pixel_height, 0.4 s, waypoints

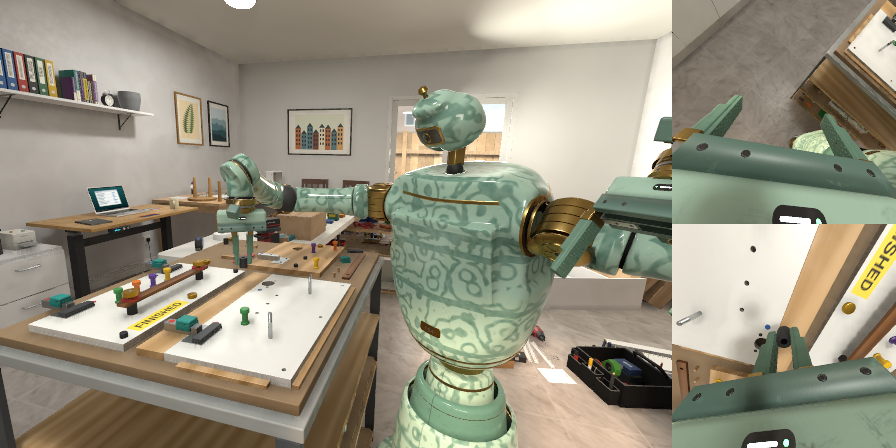R -223 247 775, 0 100 1, -95 0 -31, 18. L 294 122 323, -57 81 -15, -24 1 97, 110. Base. Camera 376, 0 20 98, 100 -2 0

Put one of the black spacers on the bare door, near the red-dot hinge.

R258276134498456499482 L614283254500500500500 B500500500
